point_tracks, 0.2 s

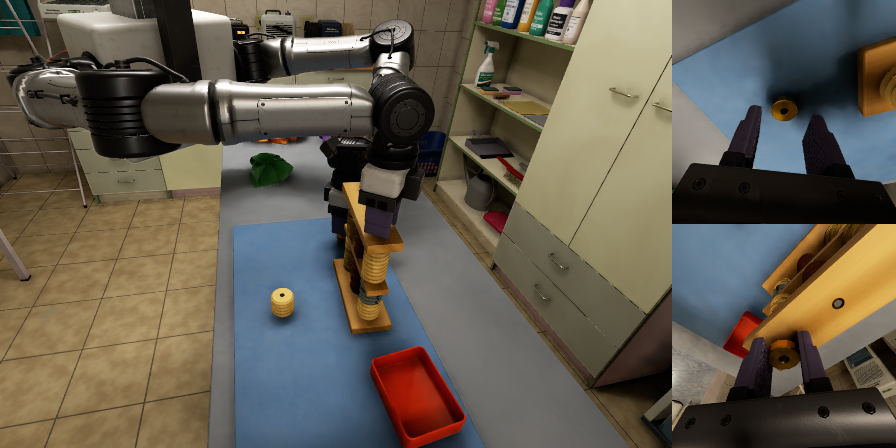R 70 -5 559, -5 82 58, 40 -51 76, 29. L 19 -2 855, -5 82 58, -33 53 -78, 45. Camera 553, 5 -81 -58
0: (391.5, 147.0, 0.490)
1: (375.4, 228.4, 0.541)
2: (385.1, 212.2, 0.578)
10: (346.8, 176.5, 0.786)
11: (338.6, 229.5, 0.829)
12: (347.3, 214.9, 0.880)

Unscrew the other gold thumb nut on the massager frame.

0: (392.3, 147.4, 0.489)
1: (381.3, 232.6, 0.533)
2: (380.9, 208.7, 0.585)
10: (346.9, 176.4, 0.786)
11: (338.7, 229.3, 0.829)
12: (347.4, 214.8, 0.880)
